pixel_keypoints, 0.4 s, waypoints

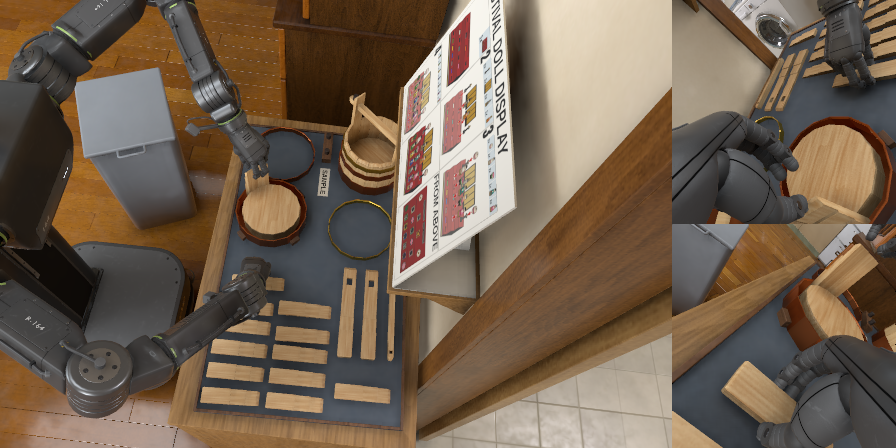R -195 132 1219, -5 46 89, 4 -89 46, 26, tips 13 20 104, 20 58 105, 5 58 105, -8 34 52, -17 33 47. L -192 -125 1213, -2 45 89, -74 -61 29, 20, tips 12 -23 104, 20 -55 106, 5 -56 105, -8 -34 51, -18 -33 47. Base. Camera 1183, 6 -46 -89

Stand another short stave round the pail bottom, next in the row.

R394533463417578463416559460t501511498i499494499m500495499r500500497l500500498 L445391452422439436439451449t501500501i500501500m500500500r500500505l500499502 B500500500
